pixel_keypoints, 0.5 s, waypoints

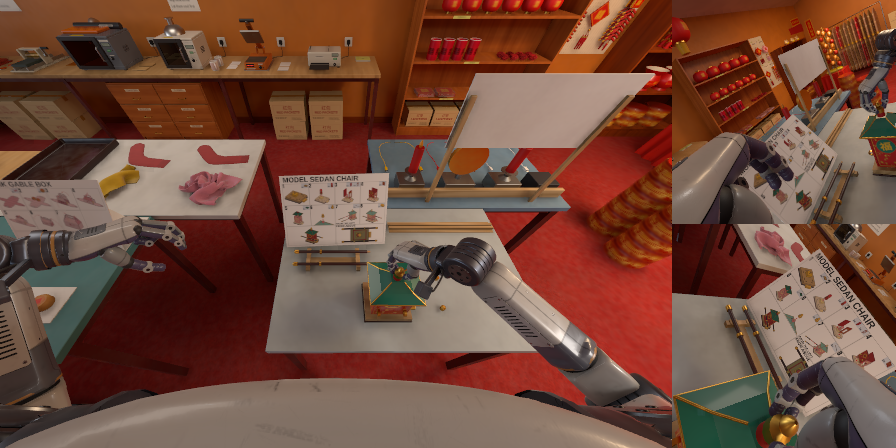R 177 135 626, 0 62 78, -61 -62 49, 18, tips 10 29 124, 24 62 125, 7 63 125, -10 42 56, -22 42 51. L -351 65 471, 47 47 75, -64 77 -7, 46, tips 15 -16 124, 24 -77 125, 6 -77 125, -10 -41 66, -22 -39 60. Base. Head 0 51. Camera 1612, 0 -63 -78

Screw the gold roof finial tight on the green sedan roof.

R573536500565575506559566495t512524492i498490496m499489496r500501500l501499500 L261506500321565500345524501t500500500i500499500m500500500l500500500 B500500500
